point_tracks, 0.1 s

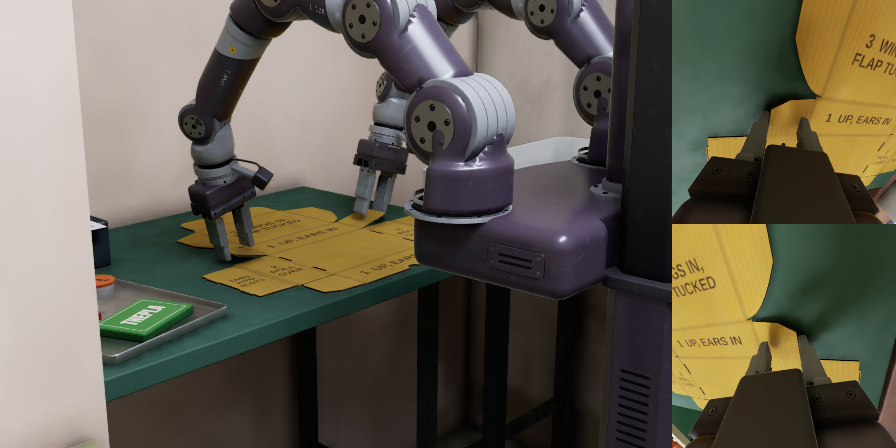R 64 -29 1737, -21 97 11, 68 7 73, 40. L -164 34 1514, 15 87 46, 67 -43 61, 41. Base. Camera 443, -1 -97 -26
0: (383.6, 143.8, 1.723)
1: (358.6, 205.9, 1.715)
2: (379.9, 208.5, 1.759)
10: (218.1, 177.7, 1.459)
11: (247.0, 235.9, 1.533)
12: (219.4, 252.8, 1.496)
base: (0.000, 0.000, 0.000)

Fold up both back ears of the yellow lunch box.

0: (389.4, 144.9, 1.724)
1: (359.7, 204.5, 1.713)
2: (380.4, 209.5, 1.756)
10: (216.4, 180.3, 1.451)
11: (247.2, 234.3, 1.531)
12: (220.6, 253.4, 1.497)
